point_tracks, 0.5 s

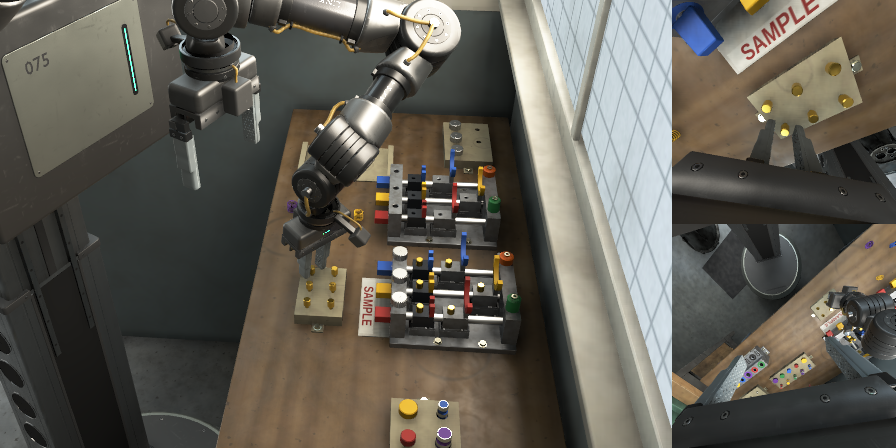R -143 -87 992, 0 77 63, 53 -54 65, 110. L -41 73 1371, -9 70 71, -76 42 -50, 26. Base. Camera 964, 0 -78 -63
0: (211.5, 68.3, 0.916)
1: (187.4, 179.7, 0.949)
2: (252.4, 130.3, 1.034)
10: (316.7, 216.5, 1.285)
11: (301.5, 270.6, 1.359)
12: (321.7, 259.0, 1.382)
base: (0.000, 0.000, 0.000)

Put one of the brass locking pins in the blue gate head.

0: (211.1, 68.4, 0.916)
1: (187.0, 179.7, 0.949)
2: (252.0, 130.3, 1.034)
10: (316.8, 216.9, 1.286)
11: (307.4, 267.7, 1.366)
12: (316.3, 262.7, 1.376)
